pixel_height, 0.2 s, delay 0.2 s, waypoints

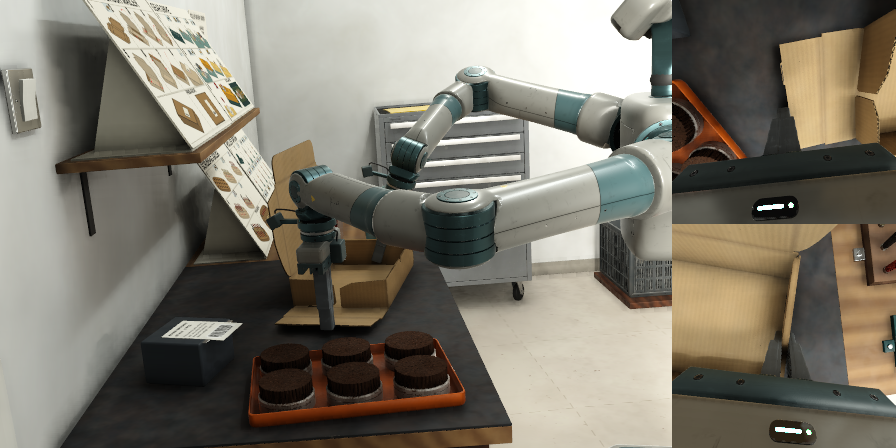R 63 495 1749, -34 94 10, 26 -1 97, 9. L -55 493 1317, 1 100 5, 26 -5 96, 0. Base. Camera 519, -2 23 97, 100 8 0

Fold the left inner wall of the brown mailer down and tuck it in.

R377256022499500499491 L325310046512500496500 B500500500
